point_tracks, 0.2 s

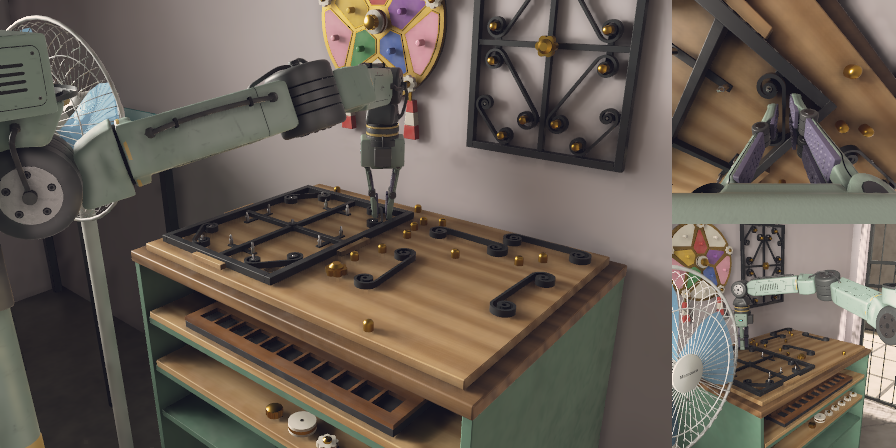R 93 -31 1301, 2 93 35, 100 0 -5, 14. Base. Camera 477, -2 -93 -36
0: (381.4, 149.5, 1.258)
1: (372.5, 207.6, 1.302)
2: (389.4, 207.5, 1.300)
base: (0.000, 0.000, 0.000)

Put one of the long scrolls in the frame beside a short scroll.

0: (383.1, 139.4, 1.247)
1: (373.9, 198.4, 1.290)
2: (390.9, 197.9, 1.291)
